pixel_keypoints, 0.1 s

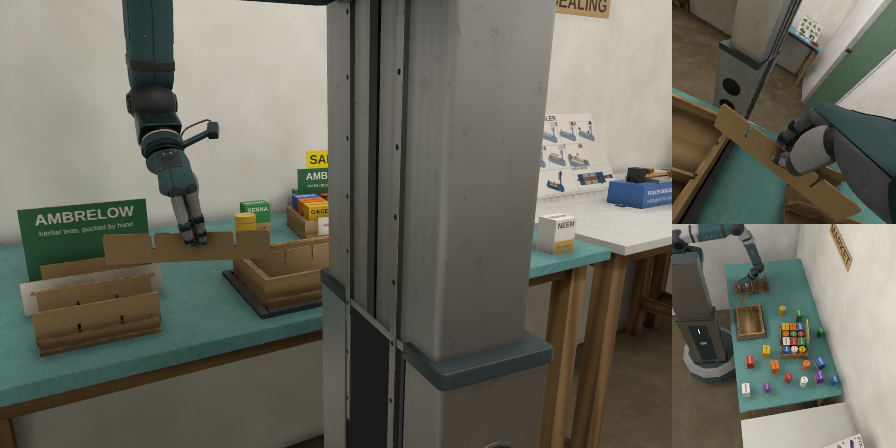R -215 18 756, 20 94 29, 28 23 -93, 0, tips 17 42 122, 22 57 125, 5 55 124. Base. Camera 322, 0 -97 -25

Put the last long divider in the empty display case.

R340403501362513501362518501t500507498i500497499m500497499 B473500515
